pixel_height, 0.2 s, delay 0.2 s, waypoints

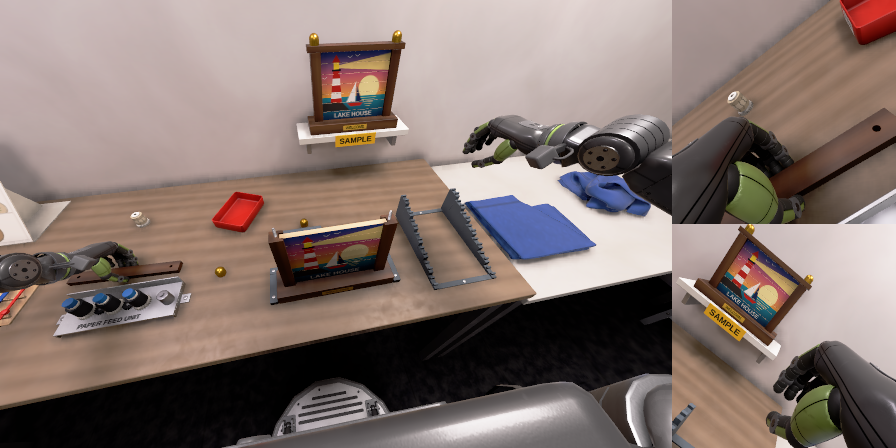R 317 276 463, -18 87 47, -30 -50 81, 20, tips 15 29 125, 21 65 126, 4 65 126, -12 65 122, -28 66 109. L -567 537 318, 8 99 7, 13 6 -99, 29, tips 15 -21 125, 21 -66 126, 4 -66 126, -13 -65 121, -28 -63 109. Base. Camera 553, 0 74 67, 100 0 0

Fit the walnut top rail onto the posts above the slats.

R473155277500500500501t500500500i500500500m500500500r500499500l500500500 L122265038500500500483t502477494i500513497m500504498r500504500l501501500 B500500500
